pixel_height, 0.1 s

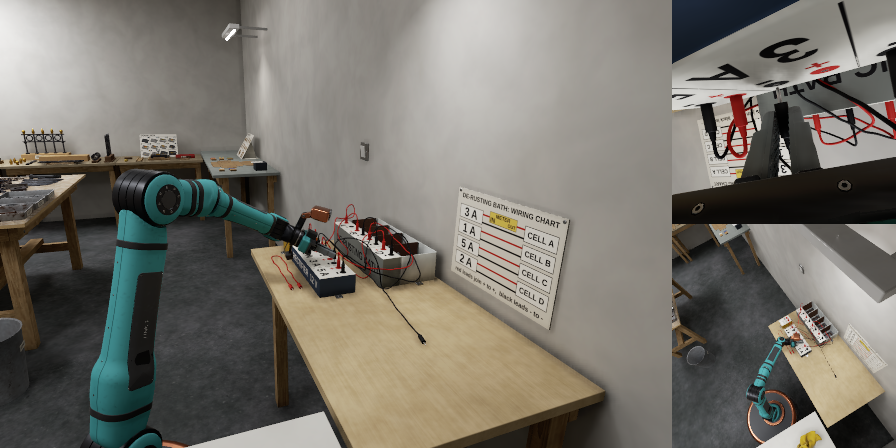R -8 514 1361, 90 44 1, -1 0 100, 10. Camera 619, 0 28 96, 100 -1 0

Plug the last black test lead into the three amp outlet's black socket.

R331254101500500500490
